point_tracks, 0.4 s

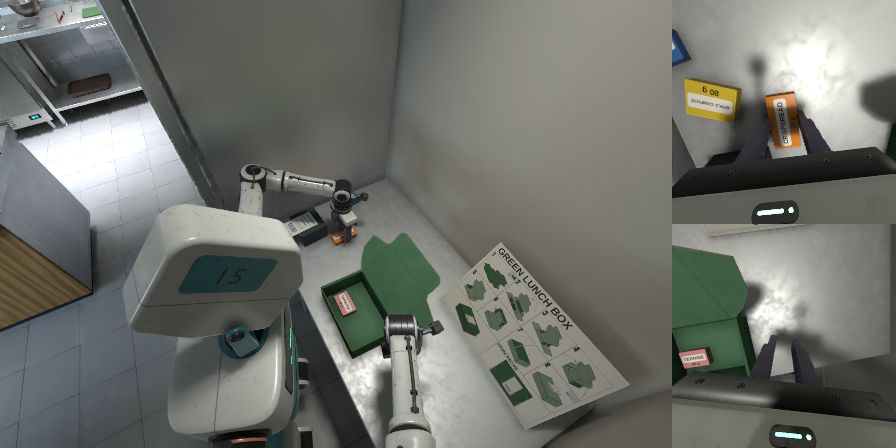R 173 374 863, 15 60 78, 12 77 -62, 29. L 33 45 1305, 4 62 78, 47 68 -56, 49. Base. Camera 1066, -4 -62 -78
0: (399.5, 348.6, 0.769)
1: (396.9, 352.5, 0.878)
2: (401.4, 371.3, 0.848)
10: (342.5, 215.2, 1.210)
11: (347.3, 240.0, 1.285)
12: (339.0, 228.2, 1.324)
base: (0.000, 0.000, 0.000)

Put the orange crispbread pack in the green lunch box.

0: (399.6, 348.6, 0.769)
1: (397.0, 352.6, 0.878)
2: (401.5, 371.4, 0.848)
10: (342.3, 213.6, 1.203)
11: (347.0, 238.4, 1.279)
12: (339.1, 227.0, 1.316)
